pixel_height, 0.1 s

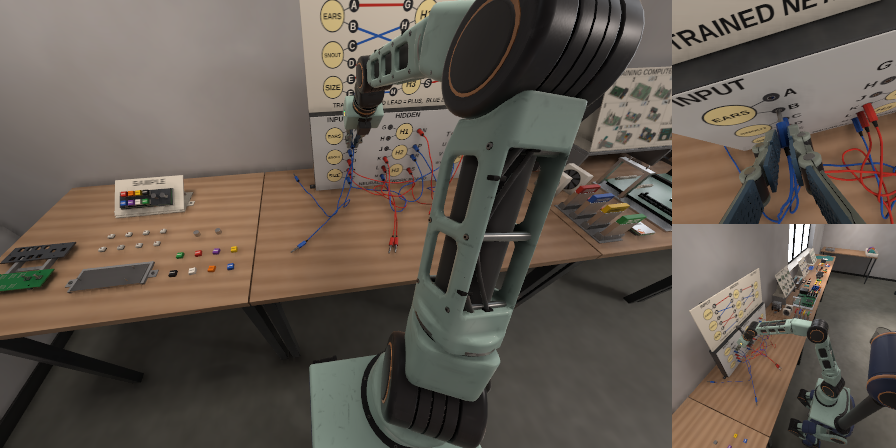R 56 362 706, -9 82 56, 99 1 14, 13. Base. Head -7 47. Camera 592, 0 73 68, 100 0 0

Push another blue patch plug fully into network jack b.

R351139230502500500487 B500500500 E500500
